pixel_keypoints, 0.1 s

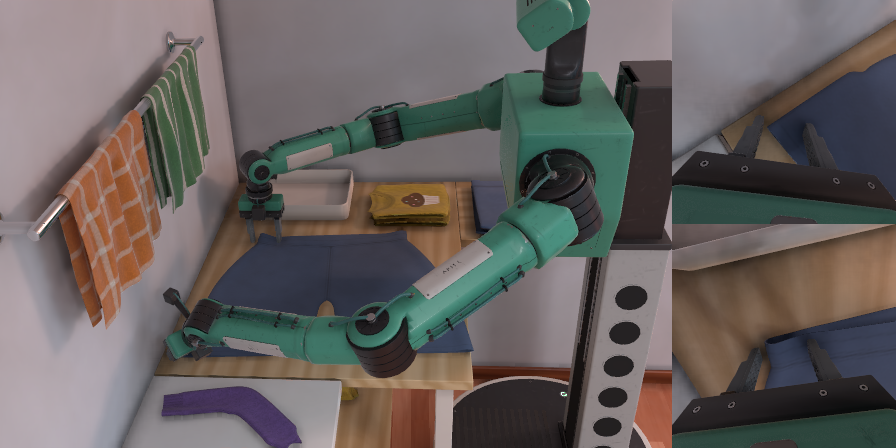R -187 35 1935, 7 86 51, 99 0 -13, 60. L -325 266 1559, -39 38 84, 78 -36 52, 52. Base. Camera 1807, -6 -86 -51

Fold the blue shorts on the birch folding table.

R425464503414523503446523502 L361665502364674503333698501 B500500500
